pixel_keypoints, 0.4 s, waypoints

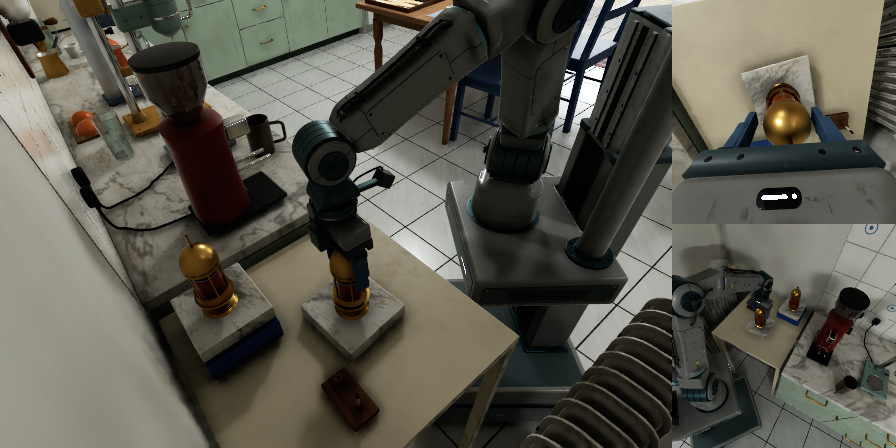R 19 73 661, 16 74 65, 53 49 -69, 77. Base. Camera 1441, -9 -73 -68

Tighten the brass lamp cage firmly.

R499480499495541494527585502 B500500500
